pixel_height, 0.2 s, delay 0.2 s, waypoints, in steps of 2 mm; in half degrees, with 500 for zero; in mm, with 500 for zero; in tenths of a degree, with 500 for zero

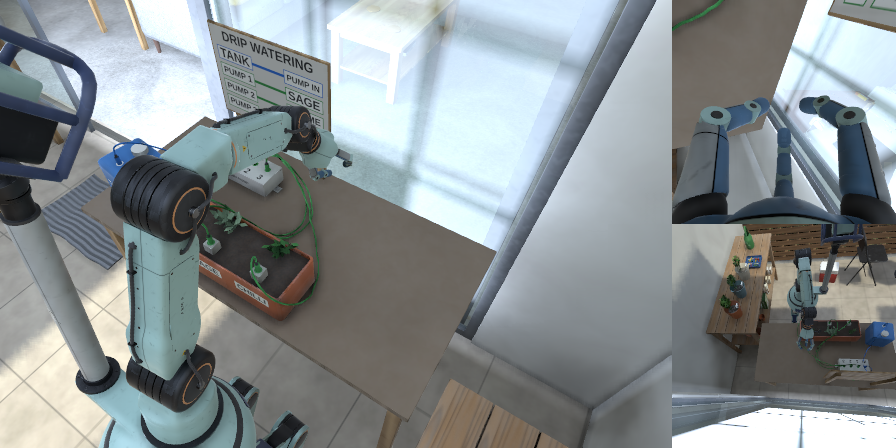R -3 772 833, 37 82 44, 58 -57 58, 40, tips 0 -28 147, 25 14 147, -25 14 146. Base. Camera 1855, 0 77 64, 100 0 0

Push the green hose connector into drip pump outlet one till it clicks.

R359177549499499500501t500500499i500500500m499501500 B500500500
